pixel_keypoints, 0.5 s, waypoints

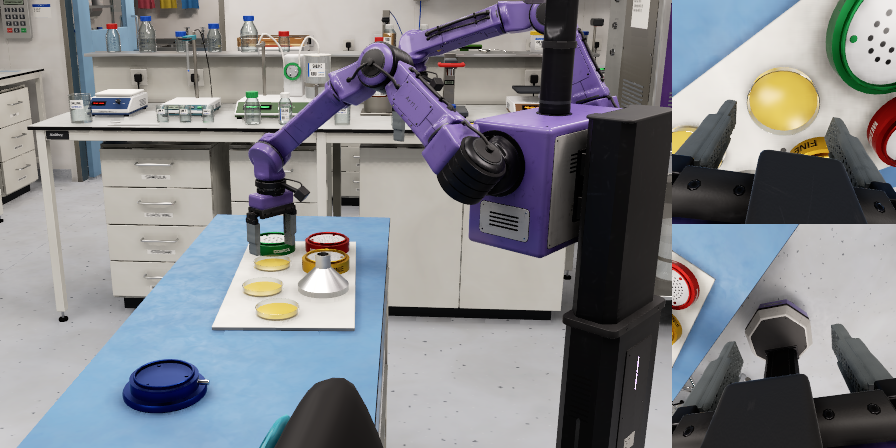R 193 -228 1959, 1 96 28, 70 -20 68, 94. L -145 46 1771, 0 96 28, 70 -20 68, 94. Camera 606, -1 -96 -28

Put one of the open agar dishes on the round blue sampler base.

R576292500 L435475506
